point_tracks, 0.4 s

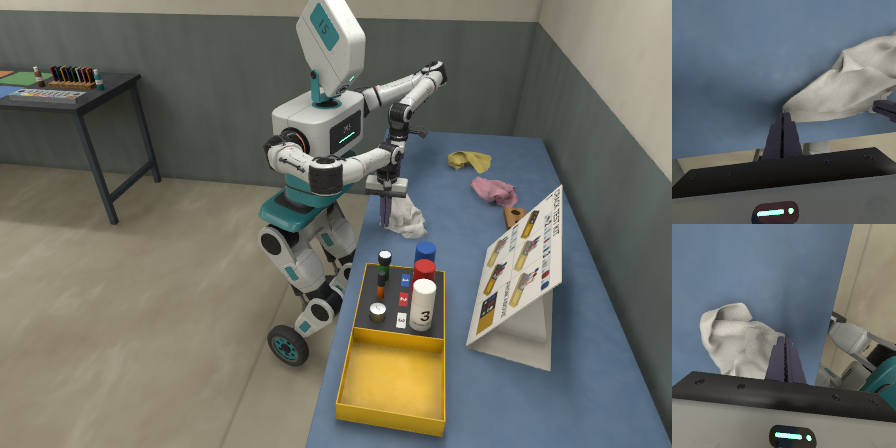R 166 -6 1540, 3 81 59, -97 -12 20, 2. L 221 -161 1679, 2 82 57, -18 56 -81, 2. Base. Camera 888, -1 -82 -57
0: (385.5, 191.1, 1.469)
1: (387.3, 221.6, 1.538)
2: (380.8, 220.9, 1.542)
10: (397.0, 149.3, 1.611)
11: (394.8, 180.6, 1.670)
12: (395.3, 177.7, 1.688)
base: (0.000, 0.000, 0.000)

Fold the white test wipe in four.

0: (388.4, 186.7, 1.450)
1: (390.1, 217.5, 1.520)
2: (383.0, 216.7, 1.524)
10: (397.7, 147.5, 1.609)
11: (395.5, 179.1, 1.667)
12: (396.0, 175.9, 1.686)
